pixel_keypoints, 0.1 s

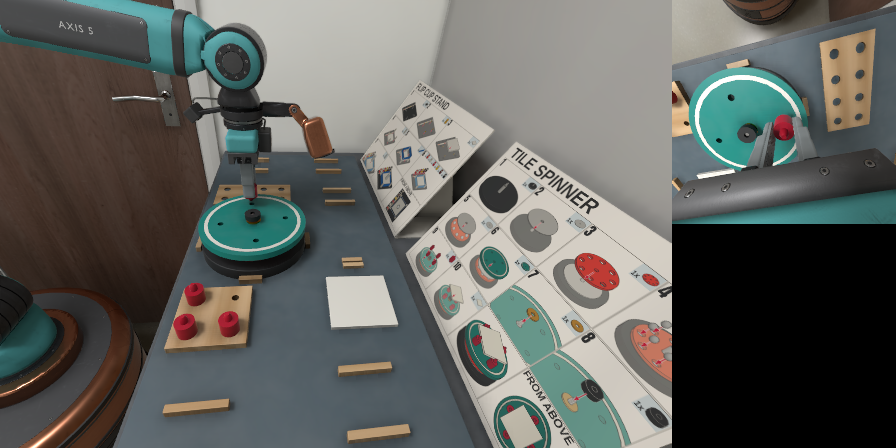R -166 -72 604, -8 81 59, -14 -59 79, 25. Base. Camera 422, 7 -80 -59

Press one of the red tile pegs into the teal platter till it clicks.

R408354503414449520414442487 B500500500
